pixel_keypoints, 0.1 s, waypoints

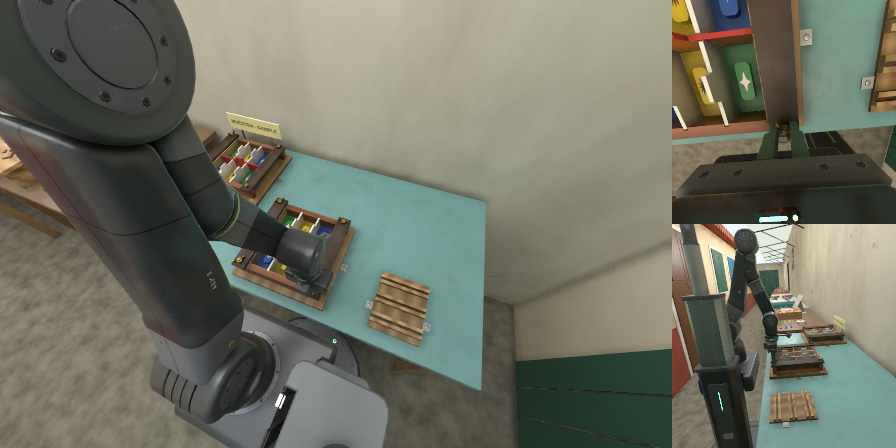R -65 180 630, 0 56 83, 93 31 -21, 15. Base. Head -68 56. Camera 710, 0 -56 -83

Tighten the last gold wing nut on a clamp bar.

R472570499473592498479597501 B500500500 E504499
